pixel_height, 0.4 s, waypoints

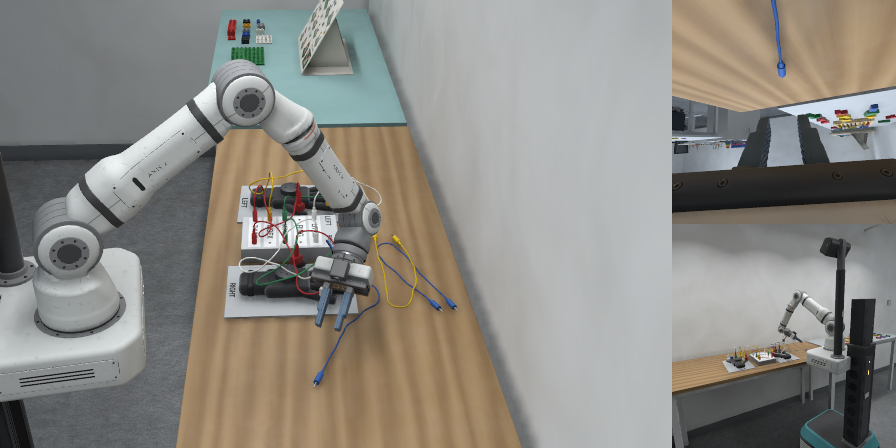R -2 952 1244, -27 58 -77, 95 2 -32, 28. Base. Camera 1051, 1 51 86, 100 -1 0

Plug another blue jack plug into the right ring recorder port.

R327341052499500498500
